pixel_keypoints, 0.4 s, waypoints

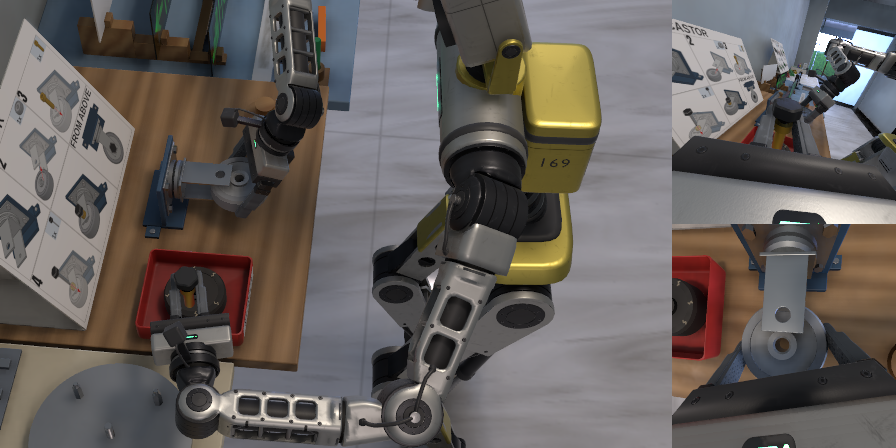R -164 -65 1896, -51 57 64, -19 -80 56, 99. L -218 85 1637, -15 -81 57, 99 -11 11, 23. Base. Camera 1576, 3 -58 -82

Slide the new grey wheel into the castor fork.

R434377501405473505398411497 L357692500363583500339586500 B500500500
